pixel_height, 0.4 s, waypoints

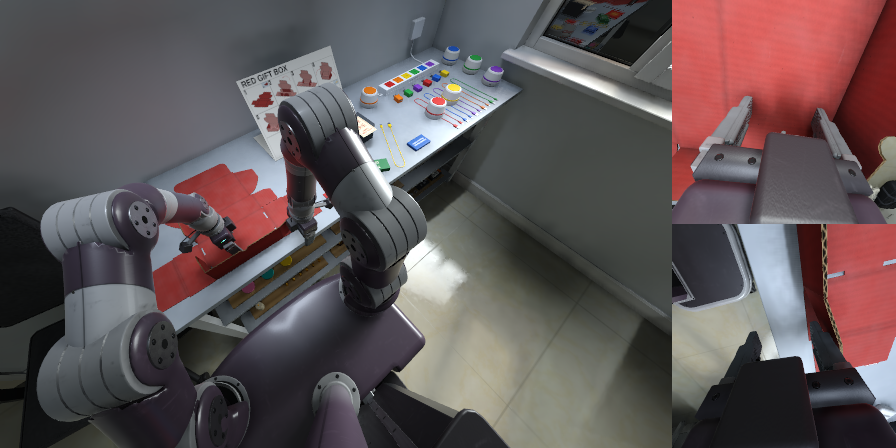R -113 680 363, -12 99 4, -60 -10 79, 70. L -340 694 332, 8 100 6, 61 0 -79, 85. Base. Camera 710, 0 86 50, 100 0 0

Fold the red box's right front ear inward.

R284231033493499494501 L234243008500500499501 B500500500
